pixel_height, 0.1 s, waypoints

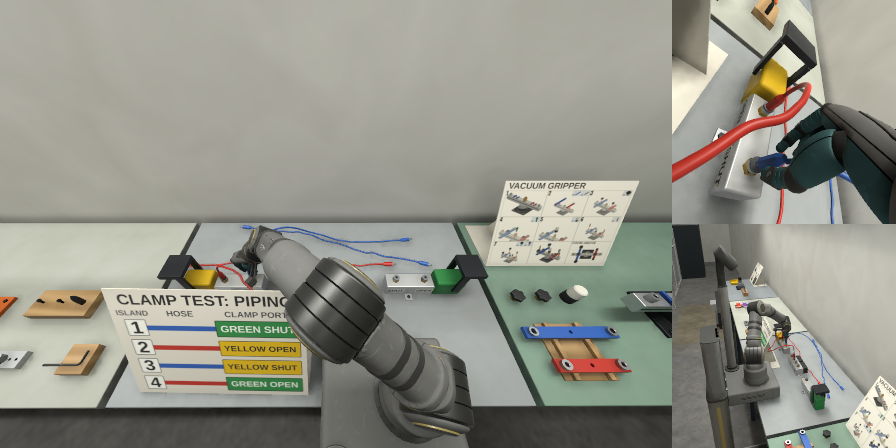R -260 599 339, 1 100 2, -93 0 37, 12, tips 13 22 105, 13 56 105, 5 36 63. Base. Camera 701, 0 75 66, 100 0 0

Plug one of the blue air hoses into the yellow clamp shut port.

R249269102500499500499t500500500i500501500m500501500 B500500500
